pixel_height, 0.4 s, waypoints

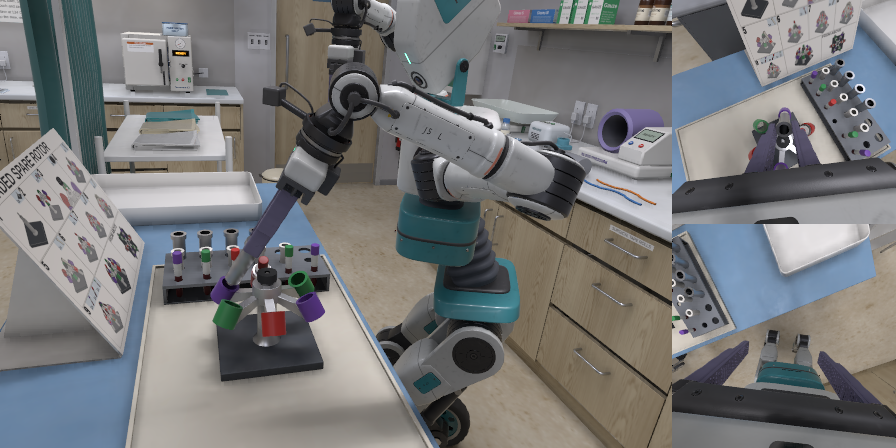R 24 205 1198, 0 100 0, 26 0 97, 128. L -98 299 669, -48 87 11, 6 -9 99, 29. Base. Camera 486, 2 37 93, 100 -6 0

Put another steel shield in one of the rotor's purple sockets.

R340118281 L244258155500500500471 B500500500
